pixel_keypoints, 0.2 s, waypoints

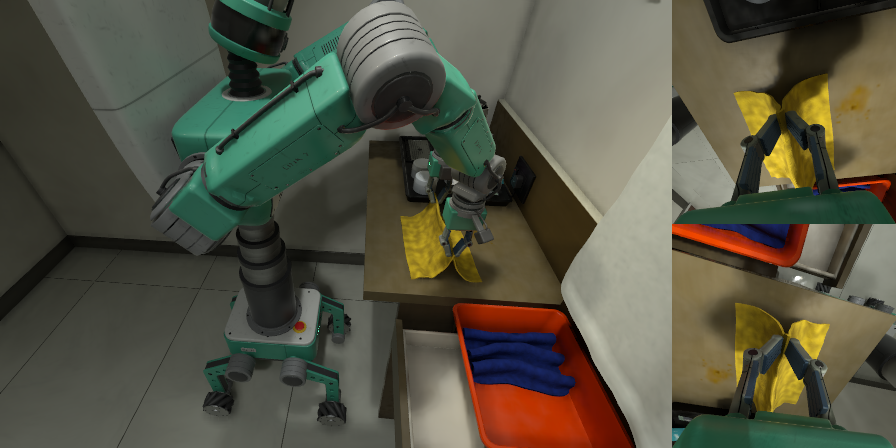R 270 62 763, 1 76 65, -100 -3 4, 5. L 280 -71 921, 1 77 64, 100 3 -4, 6. Base. Camera 1400, -1 -77 -64

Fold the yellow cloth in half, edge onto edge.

R655436430643507436634506435 L630367441625431447613431447 B501500500
